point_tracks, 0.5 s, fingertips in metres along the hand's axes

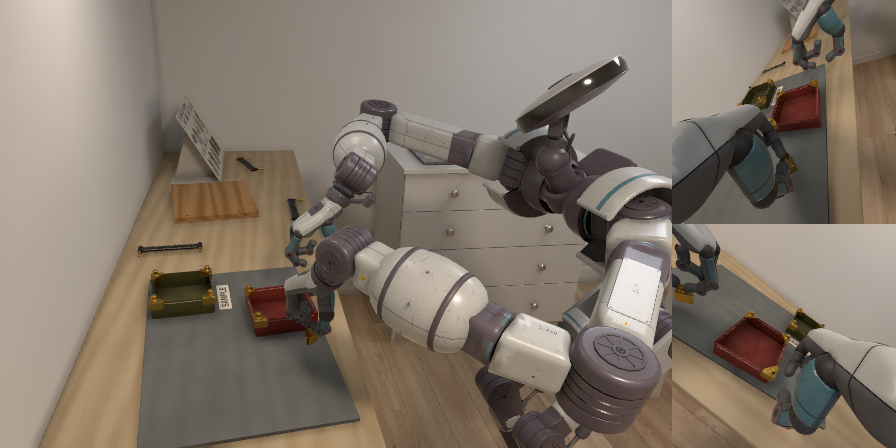R -60 102 1436, -1 93 38, -96 10 -28, 13, tips 24 35 133, 26 82 135, 9 54 92. L -55 216 1179, -2 92 39, 72 28 -63, 0, tips 24 -42 133, 27 -69 136, 9 -56 81. Base. Camera 744, 3 -92 -39
0: (310.9, 219.1, 1.391)
1: (317.4, 263.2, 1.440)
2: (304.6, 264.8, 1.431)
3 thumb: (0.024, 0.035, 0.133)
4 index: (0.026, 0.082, 0.135)
5 middle: (0.009, 0.054, 0.092)
10: (307.9, 276.9, 1.132)
11: (311.4, 331.0, 1.173)
12: (304.6, 327.1, 1.185)
13 thumb: (0.024, -0.042, 0.133)
14 index: (0.027, -0.069, 0.136)
15 middle: (0.009, -0.056, 0.081)
base: (0.000, 0.000, 0.000)

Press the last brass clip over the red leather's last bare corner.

0: (310.8, 219.1, 1.391)
1: (317.3, 263.2, 1.440)
2: (304.6, 264.8, 1.431)
3 thumb: (0.024, 0.034, 0.133)
10: (311.4, 250.1, 1.232)
11: (312.7, 301.4, 1.270)
12: (310.4, 296.9, 1.288)
13 thumb: (0.024, -0.048, 0.131)
14 index: (0.029, -0.063, 0.133)
15 middle: (0.009, -0.056, 0.079)
